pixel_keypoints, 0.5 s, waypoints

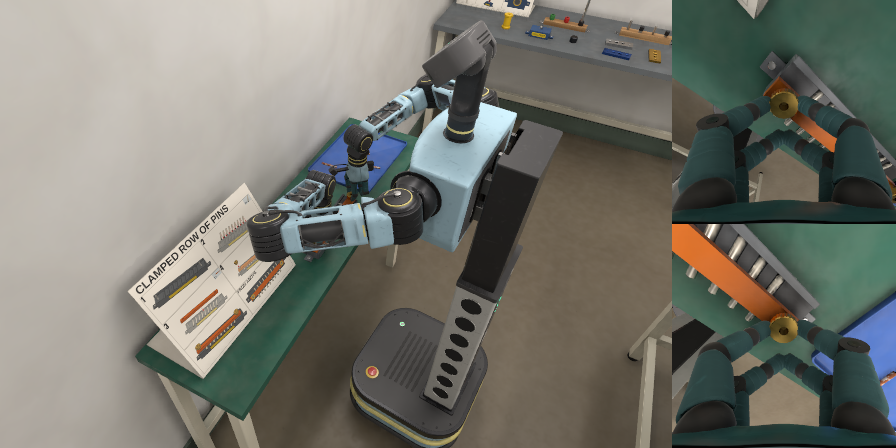R 67 -101 1598, 0 69 72, -26 -70 67, 20, tips 18 -18 131, 19 18 131, -19 5 126, -19 -5 126. L -41 48 1453, 0 70 71, -25 -69 68, 20, tips 20 18 130, 19 -18 131, -19 -5 126, -19 5 126. Base. Camera 1134, 1 -70 -72

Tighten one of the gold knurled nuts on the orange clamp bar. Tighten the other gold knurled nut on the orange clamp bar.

R520412499520458502518450496t501532483i499453462m500470477r500530477 L484480499485518496486527503t498469484i502545465m500530476r500470476 B500500500
